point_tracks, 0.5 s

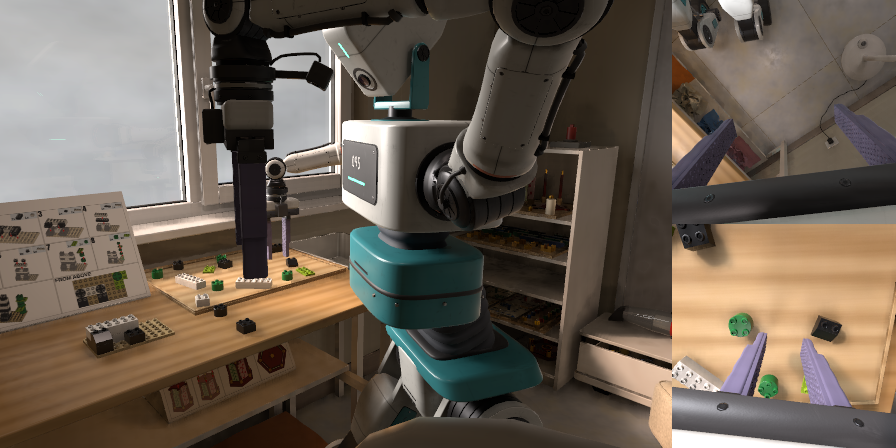R -177 90 1463, 0 98 22, 85 -11 52, 45. L -100 29 562, 0 98 22, 25 21 -95, 128. Base. Camera 467, 0 -98 -22
0: (275.6, 213.9, 1.438)
1: (266.7, 254.4, 1.447)
2: (286.1, 251.3, 1.480)
10: (244.9, 143.4, 0.536)
11: (254.7, 266.8, 0.493)
12: (244.4, 233.1, 0.632)
base: (0.000, 0.000, 0.000)

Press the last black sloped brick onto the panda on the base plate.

0: (277.3, 214.2, 1.445)
1: (268.3, 254.4, 1.454)
2: (287.8, 251.5, 1.487)
10: (244.7, 143.5, 0.536)
11: (254.6, 266.9, 0.492)
12: (244.2, 233.3, 0.632)
